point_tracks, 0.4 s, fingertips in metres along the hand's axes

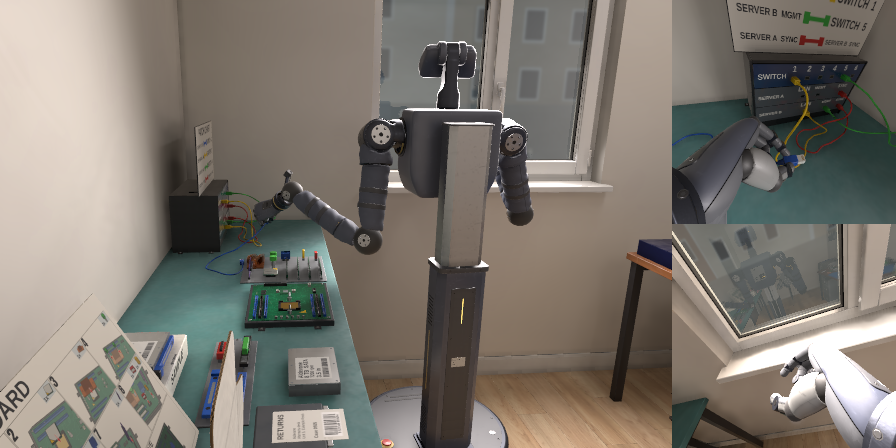R 471 -263 2179, -80 50 35, 26 -24 94, 17, tips 15 25 124, 15 69 125, 6 44 74, -10 40 66, -21 39 60. L -258 -13 1913, -3 55 83, 100 0 4, 1, tips 15 -36 123, 17 -58 124, 6 -45 63, -11 -43 56, -22 -42 51. Base. Camera 577, 1 -97 -25
0: (471.6, 145.2, 2.138)
1: (446.1, 161.4, 2.162)
2: (446.6, 160.3, 2.197)
3 thumb: (0.015, 0.025, 0.124)
4 index: (0.015, 0.069, 0.125)
5 middle: (0.006, 0.044, 0.074)
6 ring: (-0.010, 0.040, 0.066)
7 little: (-0.021, 0.039, 0.060)
10: (262.6, 200.4, 1.813)
11: (268.1, 219.4, 1.914)
12: (262.5, 219.4, 1.913)
13 thumb: (0.015, -0.036, 0.123)
14 index: (0.017, -0.058, 0.124)
15 middle: (0.006, -0.045, 0.063)
16 ring: (-0.011, -0.043, 0.056)
17 little: (-0.022, -0.042, 0.051)
base: (0.000, 0.000, 0.000)

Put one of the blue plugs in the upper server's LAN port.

7 little: (-0.021, 0.039, 0.059)
10: (271.8, 194.7, 1.848)
11: (270.2, 213.8, 1.947)
12: (265.0, 214.2, 1.940)
13 thumb: (0.021, -0.064, 0.110)
14 index: (0.021, -0.032, 0.110)
16 ring: (-0.011, -0.044, 0.055)
17 little: (-0.021, -0.041, 0.052)
